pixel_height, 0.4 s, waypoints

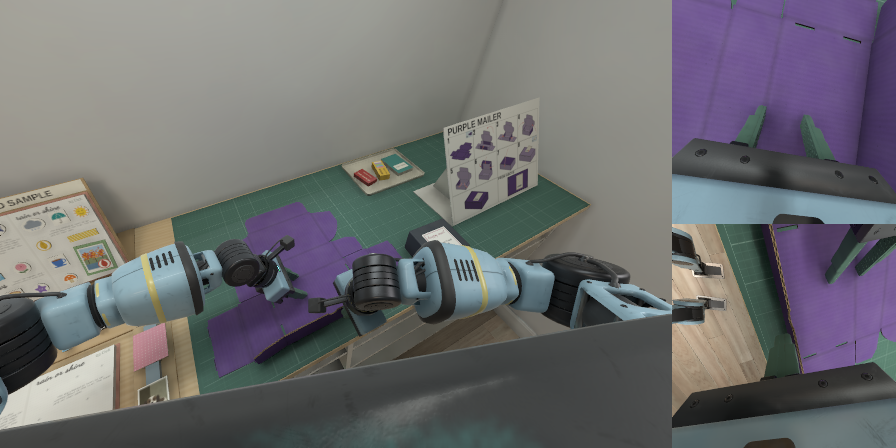R 26 559 248, -17 96 20, -45 -26 86, 0. L -99 612 343, 46 86 24, 46 0 -89, 49. Base. Camera 630, 0 74 67, 100 0 0

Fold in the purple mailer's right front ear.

R385319048513503501501 L297287011499501501501 B500500500
